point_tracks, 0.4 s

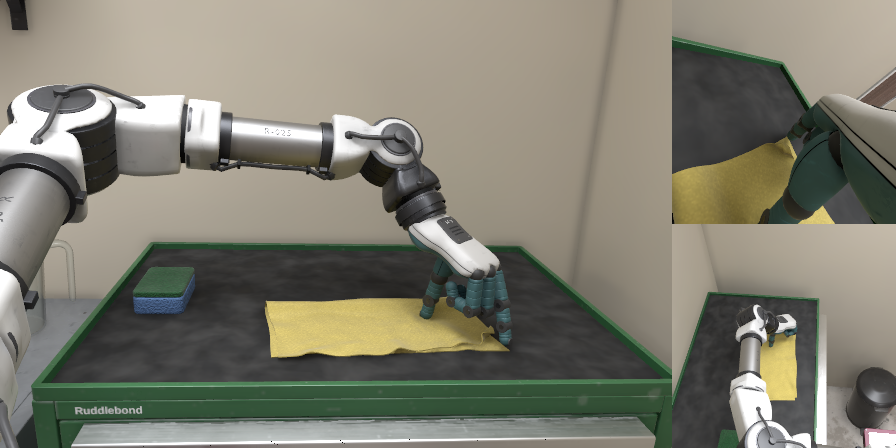R 163 124 693, 1 97 23, 72 15 -67, 69, tips 15 -11 123, 15 102 125, 6 43 74, -10 41 66. Camera 324, 3 -96 -28
0: (468.9, 229.2, 0.664)
1: (434.8, 312.2, 0.722)
2: (497.1, 331.6, 0.663)
3: (0.015, -0.011, 0.123)
4: (0.015, 0.102, 0.125)
5: (0.006, 0.043, 0.074)
6: (-0.010, 0.041, 0.066)

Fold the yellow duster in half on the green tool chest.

0: (473.5, 231.3, 0.660)
1: (436.9, 314.1, 0.720)
2: (504.4, 335.0, 0.656)
3: (0.018, -0.014, 0.122)
4: (0.016, 0.106, 0.124)
6: (-0.010, 0.040, 0.065)
